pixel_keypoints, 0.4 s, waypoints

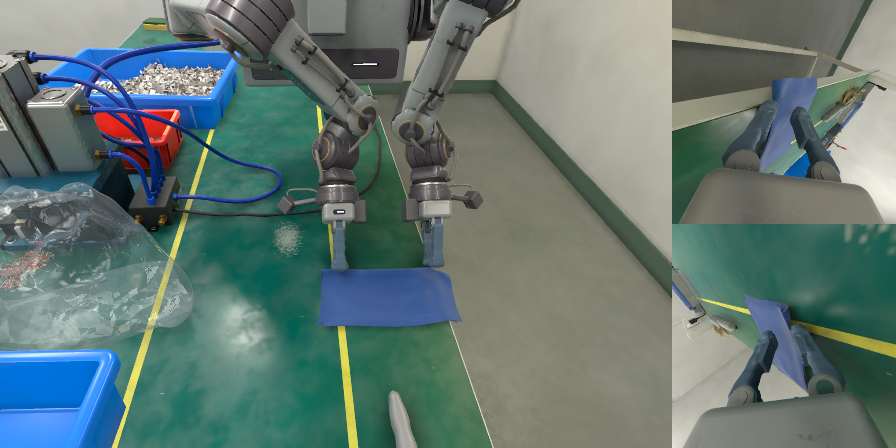R 5 61 638, 4 100 -6, -7 6 100, 16. L 158 56 649, 3 100 -6, 7 -6 -100, 16. Base. Camera 494, 2 -75 -66

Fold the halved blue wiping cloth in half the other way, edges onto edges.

R495372416497494454494489463 L615380412612500466599490472 B500500500
